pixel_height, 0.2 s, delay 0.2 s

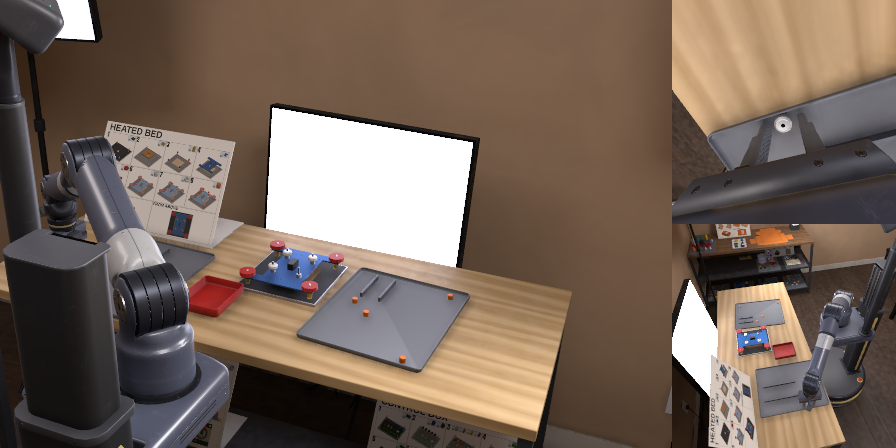R -644 957 1761, 0 100 0, 43 0 90, 40. Base. Camera 976, 1 42 91, 100 -3 0

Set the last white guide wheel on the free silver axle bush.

R067269019500500499460 B500500500
